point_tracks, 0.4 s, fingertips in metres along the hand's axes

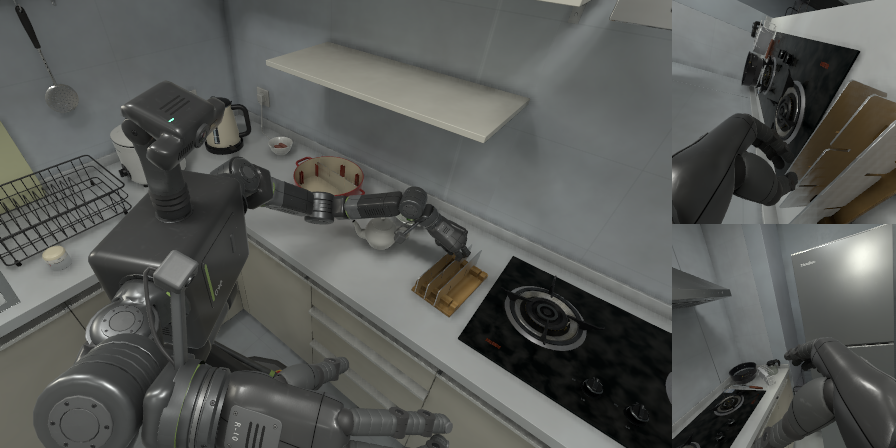R 41 154 330, 74 12 66, 65 16 -75, 96, tips 15 -12 123, 21 106 124, 4 106 125, -13 107 122, -28 104 102. L 356 91 1100, 42 49 77, -66 -42 63, 11, tips 15 -34 124, 21 -60 125, 4 -60 126, -9 -38 58, -21 -38 54. Base. Camera 907, 3 -75 -66
0: (265.5, 427.1, 0.251)
1: (338.4, 364.7, 0.374)
2: (434.6, 431.2, 0.287)
3 thumb: (0.015, -0.012, 0.123)
4 index: (0.021, 0.106, 0.124)
5 middle: (0.004, 0.106, 0.125)
6 ring: (-0.013, 0.107, 0.122)
7 little: (-0.028, 0.104, 0.102)
10: (445.8, 234.8, 1.008)
11: (449.0, 250.8, 1.109)
12: (457.7, 255.6, 1.090)
13 thumb: (0.015, -0.034, 0.124)
14 index: (0.021, -0.060, 0.125)
15 middle: (0.004, -0.060, 0.126)
16 ring: (-0.009, -0.038, 0.058)
17 little: (-0.021, -0.038, 0.054)
base: (0.000, 0.000, 0.000)

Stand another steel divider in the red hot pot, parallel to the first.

0: (265.5, 426.9, 0.251)
1: (338.5, 364.6, 0.374)
2: (434.6, 431.0, 0.287)
10: (442.6, 245.7, 1.035)
11: (445.9, 260.5, 1.136)
12: (454.3, 265.3, 1.117)
15 middle: (0.004, -0.060, 0.125)
17 little: (-0.021, -0.037, 0.055)
